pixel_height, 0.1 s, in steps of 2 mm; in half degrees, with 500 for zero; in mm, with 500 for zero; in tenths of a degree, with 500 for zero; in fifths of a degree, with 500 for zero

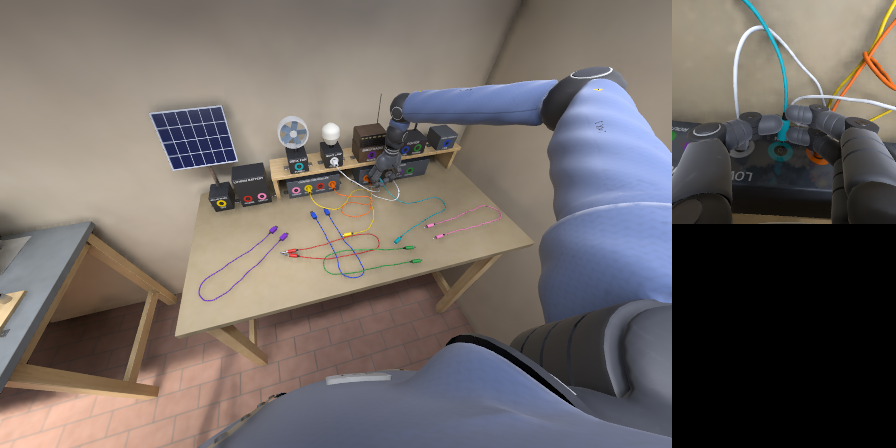R 213 675 831, -4 99 11, -95 0 -32, 3, tips 0 -13 159, 15 11 159, -15 14 161. Base. Head -15 49. Camera 1566, 0 76 65, 100 0 0

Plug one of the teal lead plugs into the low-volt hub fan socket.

R381182447497502498497t500519487i500486492m500482490 B500500500
